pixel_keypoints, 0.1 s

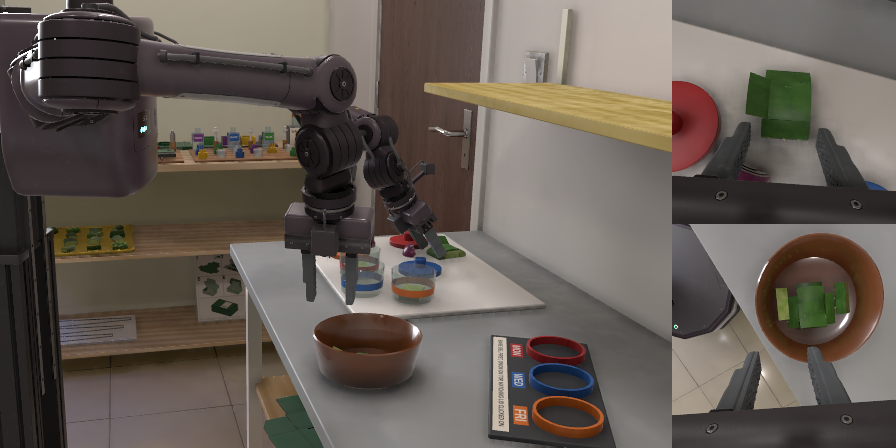R -7 92 1051, 1 90 43, 98 7 -16, 42. L 199 48 1640, 50 74 44, 43 23 -87, 60. Base. Camera 490, 2 -97 -25

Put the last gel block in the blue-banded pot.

R493479500471597500516603500 L559456492595529492575514492 B500500500
